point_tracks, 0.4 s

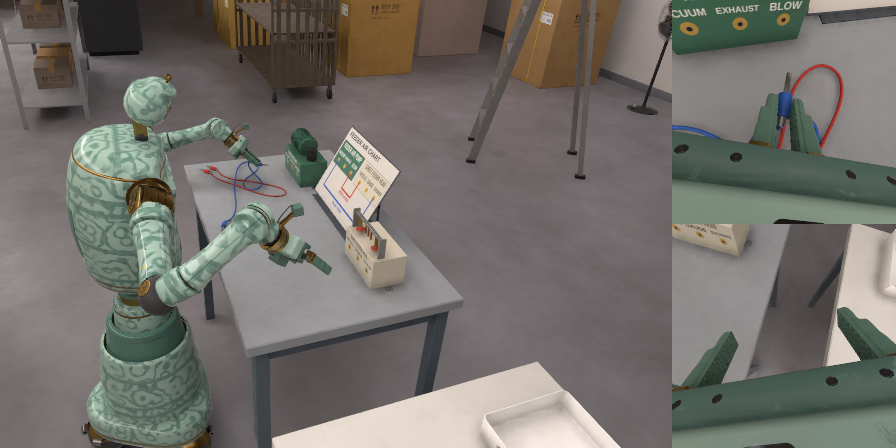R -64 97 1330, 56 48 68, 70 17 -69, 110. L -330 -258 2267, 72 63 30, -9 51 -85, 15. Base. Camera 1072, 5 -85 -52
0: (277.9, 240.2, 1.248)
1: (291.6, 256.7, 1.375)
2: (327.0, 268.6, 1.285)
10: (233.6, 141.9, 2.231)
11: (255.0, 162.9, 2.252)
12: (256.8, 159.5, 2.281)
base: (0.000, 0.000, 0.000)

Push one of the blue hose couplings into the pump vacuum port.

0: (277.9, 240.2, 1.248)
1: (291.6, 256.8, 1.375)
2: (327.0, 268.7, 1.285)
10: (241.8, 139.8, 2.280)
11: (263.9, 157.0, 2.332)
12: (263.4, 155.0, 2.349)
